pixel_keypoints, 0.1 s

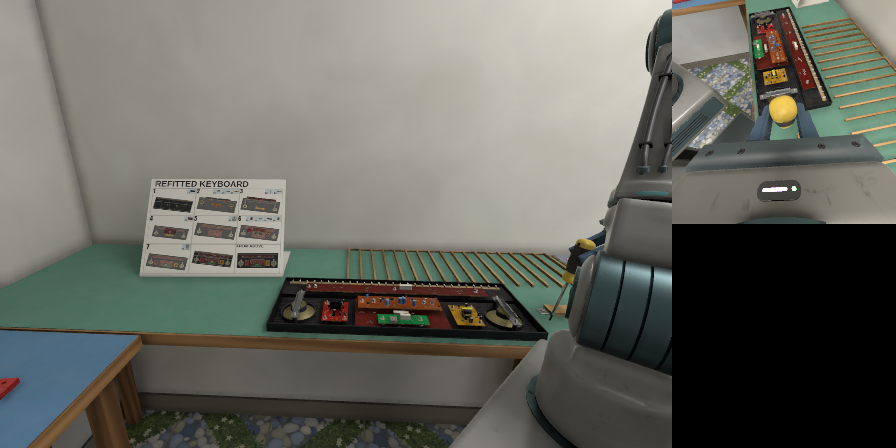R 528 65 699, -81 50 32, 19 -31 93, 32. Base. Camera 445, 1 -95 -30

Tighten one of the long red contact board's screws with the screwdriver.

R803509503744553525740547482 B500500500
